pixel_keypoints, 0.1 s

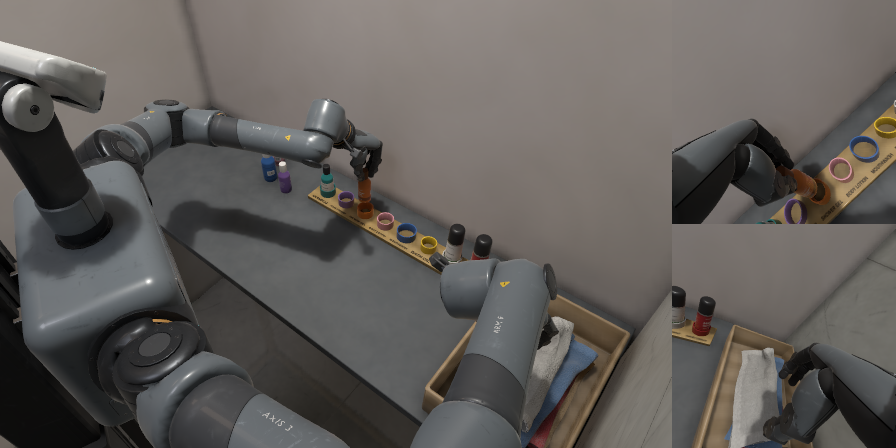R 276 181 818, 4 71 71, 93 -28 22, 58, tips 17 9 124, 27 84 125, 6 84 125, -16 84 121. L 71 -122 1197, 3 69 72, -73 51 -46, 10, tips 17 -32 124, 24 -57 125, 6 -60 124, -13 -53 121. Base. Camera 933, -4 -69 -72

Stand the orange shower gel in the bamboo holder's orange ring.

R683597500646677499688651501t500501500i500500500m500500500r500500500 L529367507526431508532425504t501490498i500505498m500506498r500499500 B500500500
